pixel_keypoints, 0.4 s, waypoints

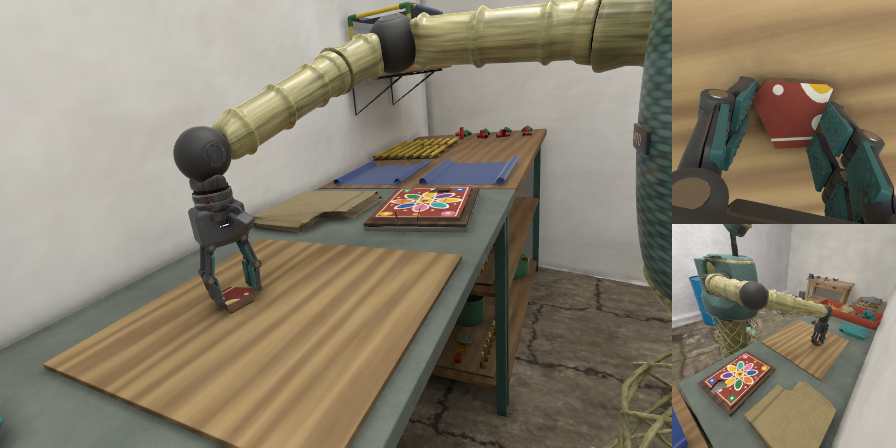R -178 107 724, 13 94 32, -83 28 -48, 55. Base. Camera 344, -13 -94 -31

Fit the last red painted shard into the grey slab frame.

R384467496417556492381575500 B500500500
